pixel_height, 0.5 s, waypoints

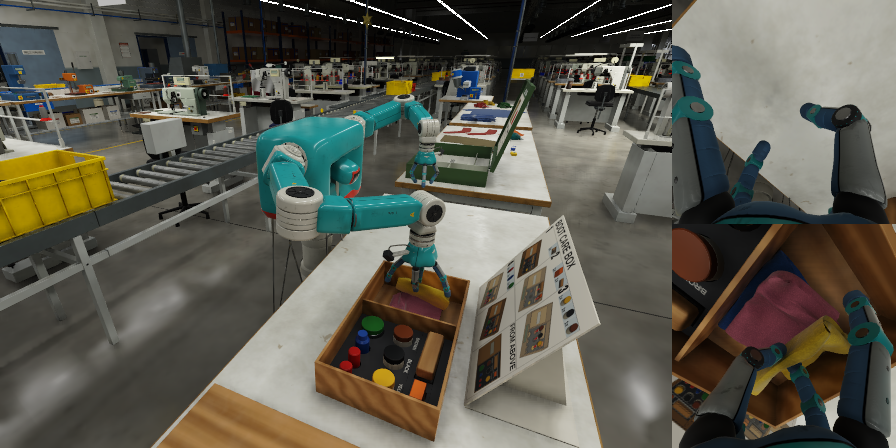R 201 522 722, 0 100 -1, 43 1 90, 0, tips 0 -6 124, 75 0 122, 0 8 124, -75 0 122. L 360 462 1373, 1 100 1, 97 -1 -23, 47, tips 0 30 123, 96 0 109, 0 -30 123, -96 0 108. Base. Camera 616, 0 43 90, 100 1 0

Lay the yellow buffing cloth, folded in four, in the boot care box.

R413294082494500503499t500514491i500500500m500479487r500500500 L422180154500500500499i501500499m500500500r500500500 B500500500
